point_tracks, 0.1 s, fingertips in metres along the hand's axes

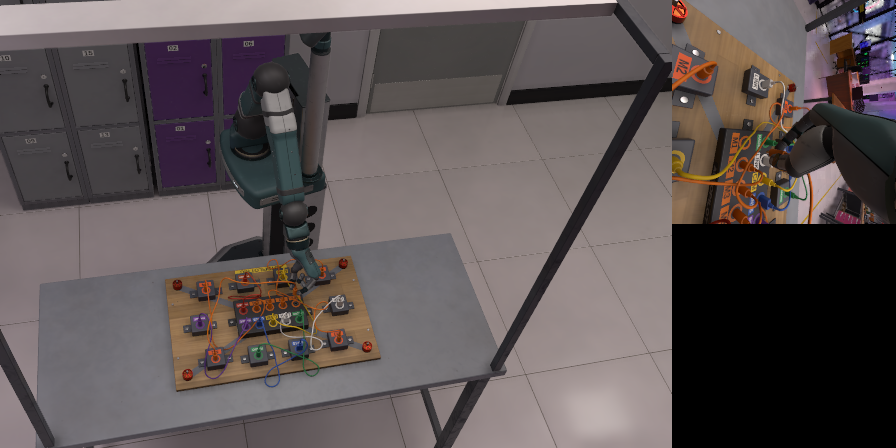R -114 185 2073, -46 76 46, 81 57 -13, 1, tips 16 36 124, 16 59 125, 7 44 65. Base. Camera 1846, 10 -63 -77
0: (314.1, 256.9, 2.018)
1: (292.4, 285.7, 2.075)
2: (298.2, 290.0, 2.072)
3 thumb: (0.016, 0.036, 0.124)
4 index: (0.016, 0.059, 0.125)
5 middle: (0.007, 0.044, 0.065)
base: (0.000, 0.000, 0.000)

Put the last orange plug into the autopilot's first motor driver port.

0: (314.5, 256.3, 2.023)
1: (293.2, 285.7, 2.078)
2: (298.9, 289.7, 2.076)
3 thumb: (0.016, 0.040, 0.122)
4 index: (0.016, 0.054, 0.124)
5 middle: (0.007, 0.045, 0.065)
